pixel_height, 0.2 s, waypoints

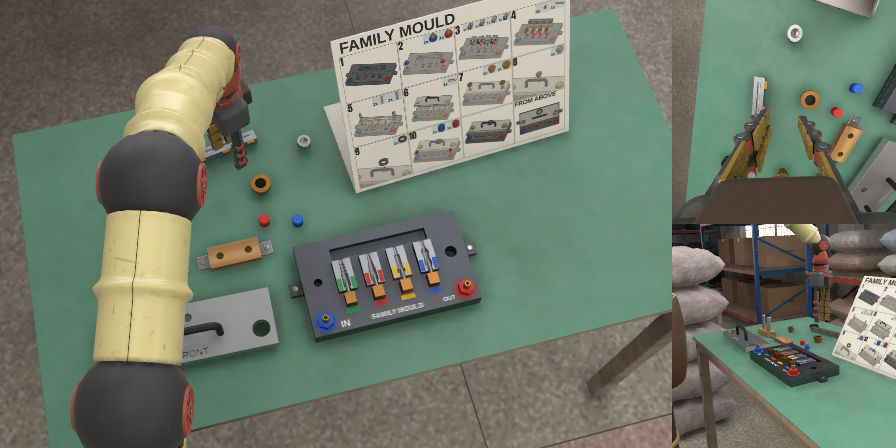R -173 1338 738, 0 100 -1, 57 -1 -82, 42. Base. Camera 1433, 1 91 41, 100 -1 0

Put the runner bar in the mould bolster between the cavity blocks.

R210136085501517500500 B500500500
